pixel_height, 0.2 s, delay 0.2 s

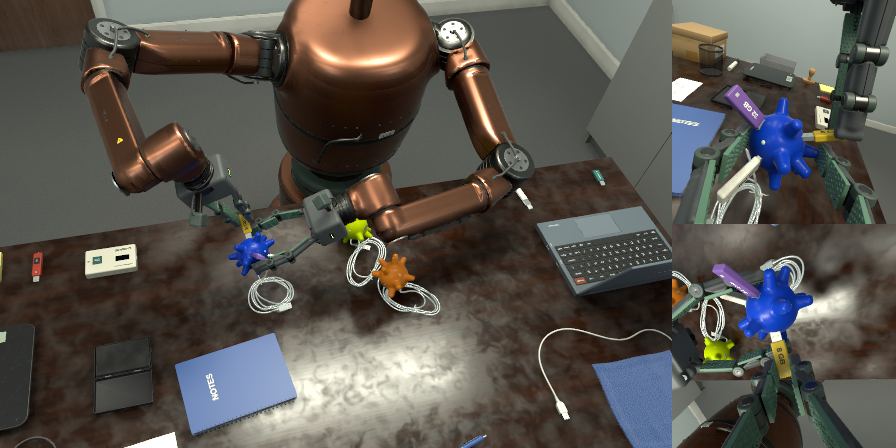R -145 924 750, 32 92 25, -91 37 -20, 16. L -107 970 705, -89 37 -26, -28 0 96, 81. Camera 1121, 4 78 62, 100 -5 0

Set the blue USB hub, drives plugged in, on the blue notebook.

R238215200502501502485 L257246153500500500491
